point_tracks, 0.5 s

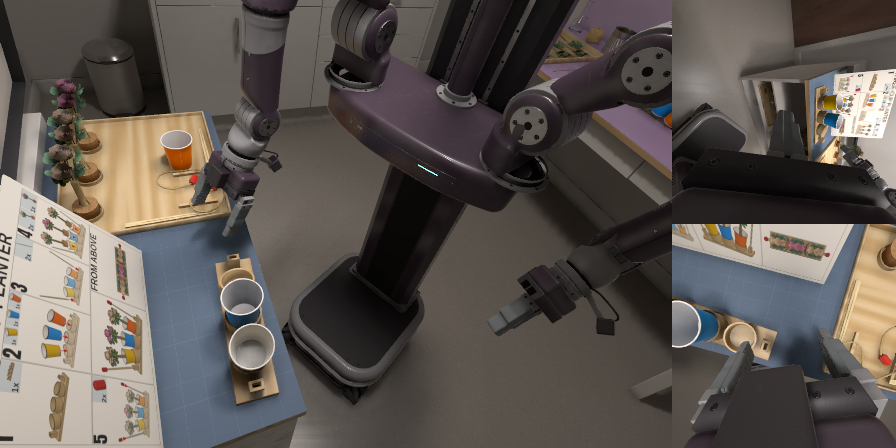R -246 -20 790, -48 76 43, -71 -63 33, 94. L 284 177 683, -75 61 26, -63 -54 -56, 0. Base. Camera 762, 15 -65 -75
0: (235.6, 163.8, 0.738)
1: (231.3, 230.7, 0.771)
2: (197.2, 195.9, 0.808)
10: (558.5, 285.5, 0.652)
11: (494.6, 321.9, 0.678)
12: (499.1, 326.3, 0.689)
base: (0.000, 0.000, 0.000)

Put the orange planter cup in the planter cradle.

0: (223.8, 132.2, 0.808)
1: (204.8, 191.0, 0.839)
2: (193.5, 154.7, 0.896)
10: (558.4, 285.4, 0.652)
11: (494.6, 321.9, 0.678)
12: (499.1, 326.3, 0.689)
